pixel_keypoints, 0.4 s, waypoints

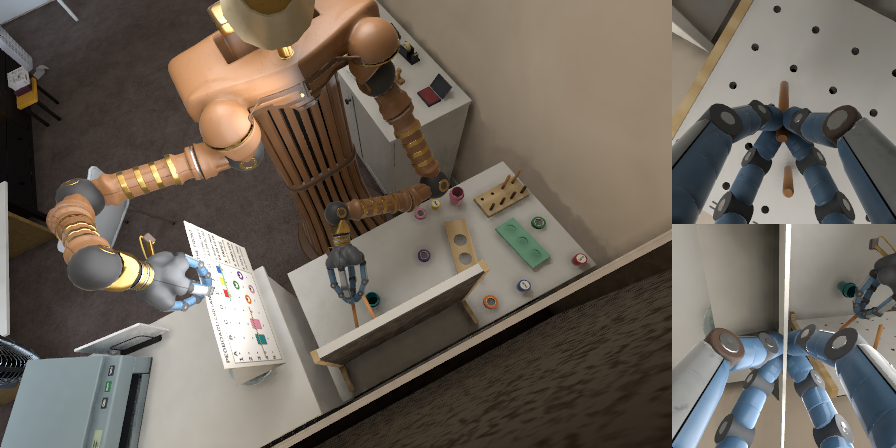R -335 162 868, 35 29 89, 89 18 -41, 3, tips 0 -11 178, 12 0 178, 0 12 179, -11 -1 178. L 52 243 1134, 17 98 3, 29 -8 96, 7, tips 0 11 180, 13 -1 179, 0 -15 180, -14 0 179. Base. Camera 2141, -17 -40 -90

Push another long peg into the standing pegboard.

R331583500366591498370594501t501518488i481489488m490484490r522504485 L482565502494617469493617477t500495497i495500497m500509495r506500497 B500500500
